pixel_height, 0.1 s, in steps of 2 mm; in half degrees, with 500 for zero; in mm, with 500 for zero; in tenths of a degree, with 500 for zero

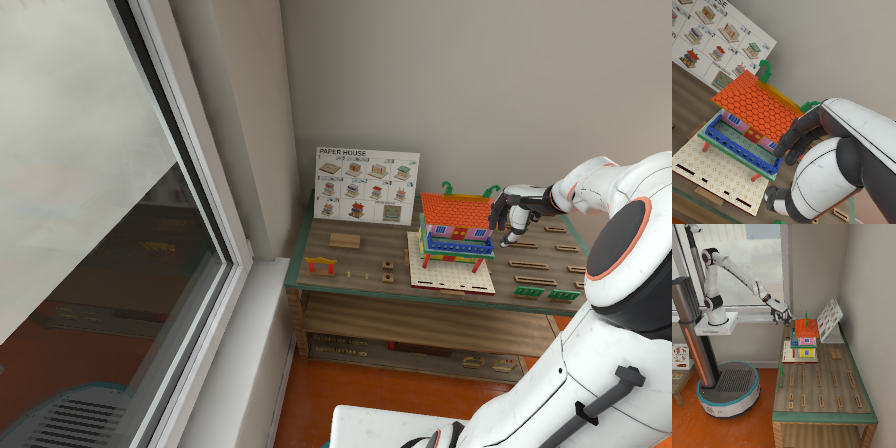R 451 561 542, -1 100 0, 12 0 99, 42, tips 22 35 177, 33 98 178, 9 98 178, -14 57 94, -30 55 85. Base. Camera 1615, 0 70 72, 100 0 0

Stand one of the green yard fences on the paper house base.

R501231527500500500495t500503500i500497500m500497500r500500500l500500500 B500500500
